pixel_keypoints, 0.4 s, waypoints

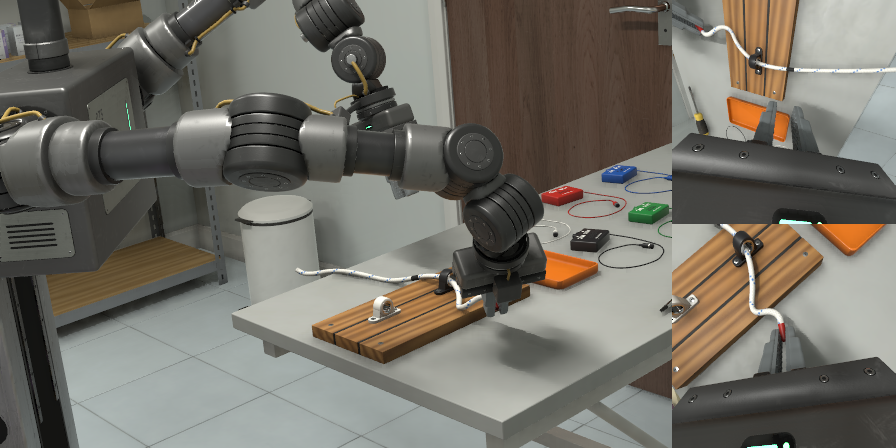R 215 109 1507, 7 59 81, 97 -22 8, 7. L 105 -54 1708, 34 94 4, -49 14 86, 21. Camera 620, -10 -95 -30

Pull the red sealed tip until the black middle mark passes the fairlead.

R668594454668658462684656458 L541336500560449500575443500
